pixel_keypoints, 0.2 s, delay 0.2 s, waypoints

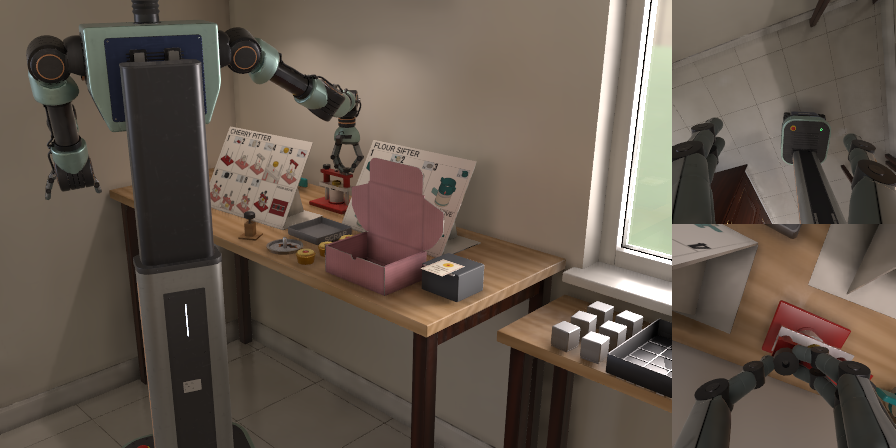R 39 -193 2552, 1 95 33, -94 -10 33, 17, tips 0 -18 145, 12 17 146, -12 16 146. L -815 -101 2293, 1 95 32, 93 -13 35, 126, tips 0 75 145, 12 -74 147, -12 -74 147. Base. Camera 796, -1 -95 -32

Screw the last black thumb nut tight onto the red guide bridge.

R510365500511417498509415501t500511496i500490496m500494498 L233394500263446500213454500 B501500500
